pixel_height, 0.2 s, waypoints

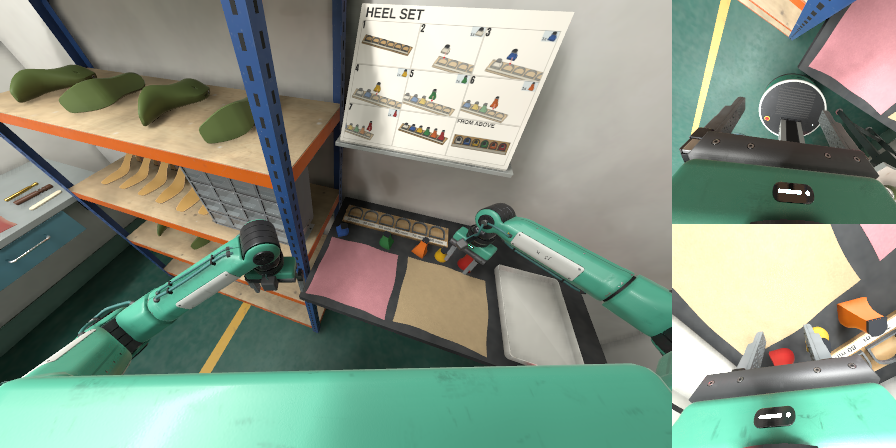R 403 655 383, -11 99 -9, -64 0 77, 56. L -153 575 263, 0 100 0, 100 0 2, 110. Base. Camera 730, 0 76 65, 100 0 0

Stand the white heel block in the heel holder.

R466250095497543506500 L279286154500500500500 B500500500
